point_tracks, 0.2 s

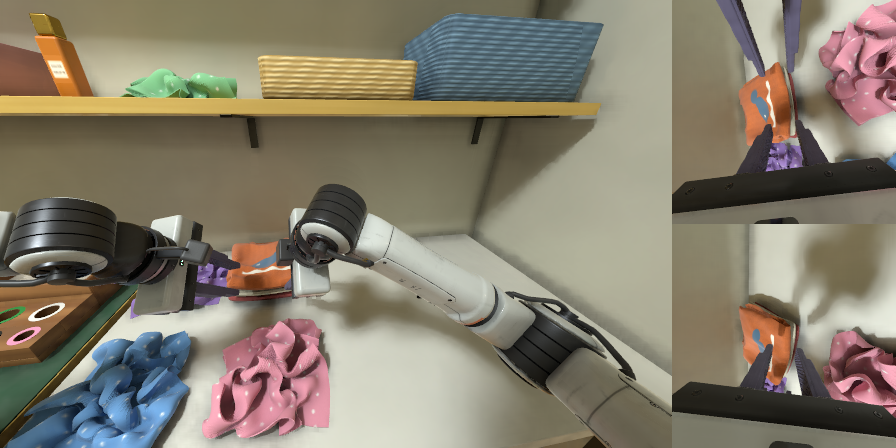R -93 101 463, -35 41 84, 13 91 -39, 42. L -209 109 446, 16 37 91, 13 91 -39, 42. Base. Head 0 25. Camera 1180, 0 -91 -42
0: (303.4, 255.3, 0.362)
1: (289.2, 257.6, 0.475)
2: (290.7, 287.4, 0.451)
10: (183.1, 266.0, 0.336)
11: (229.4, 294.0, 0.434)
12: (231.1, 262.5, 0.458)
base: (0.000, 0.000, 0.000)
head: (0.001, 0.436)

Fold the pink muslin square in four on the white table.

0: (308.5, 247.1, 0.340)
1: (292.8, 254.6, 0.452)
2: (294.4, 285.5, 0.425)
10: (167.7, 259.4, 0.313)
11: (219.9, 293.7, 0.406)
12: (223.0, 260.7, 0.434)
